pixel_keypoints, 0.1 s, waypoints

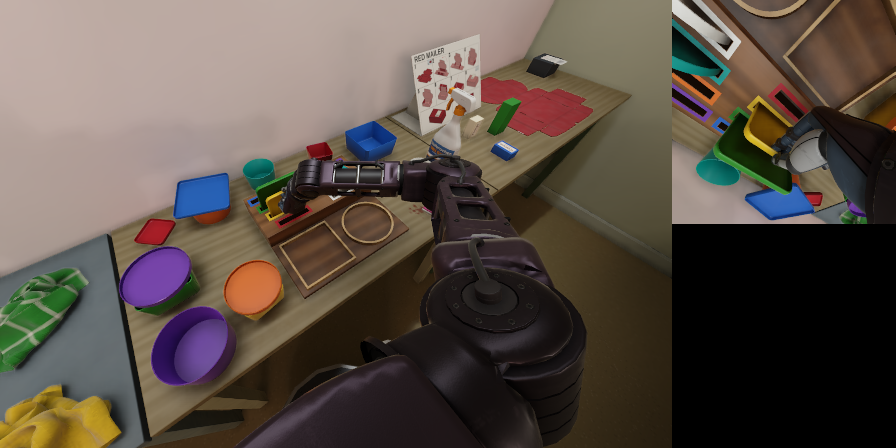R -141 -87 684, -63 -39 68, 9 82 56, 0, tips 11 32 104, 20 41 105, 5 44 105, -9 36 47, -18 35 43. Base. Head -36 53. Camera 628, 0 -60 -80

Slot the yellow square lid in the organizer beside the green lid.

R473477510449450509450460509t502515494i499496498m500494497r500499500l500500500
